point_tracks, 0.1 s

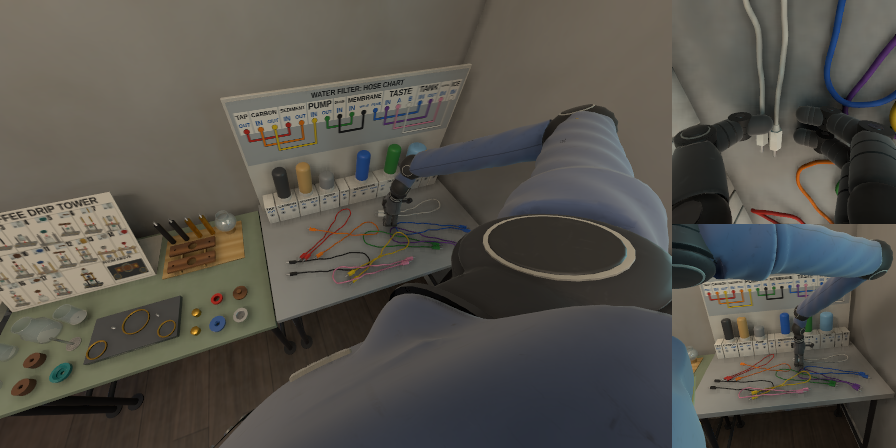R 254 -37 1168, -3 44 90, 4 90 -44, 25, tips 0 -25 158, 15 23 160, -15 23 160. Base. Head -34 52. Camera 906, 0 -62 -79
0: (391.4, 203.3, 1.060)
1: (385.0, 211.6, 1.178)
2: (386.2, 219.6, 1.158)
3: (0.000, -0.025, 0.158)
4: (0.015, 0.023, 0.160)
5: (-0.015, 0.023, 0.160)
base: (0.000, 0.000, 0.000)
head: (-0.601, 0.901)

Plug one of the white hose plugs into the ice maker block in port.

0: (391.5, 203.6, 1.059)
1: (385.0, 211.8, 1.177)
2: (386.3, 219.9, 1.157)
3: (0.000, -0.025, 0.159)
base: (0.000, 0.000, -0.001)
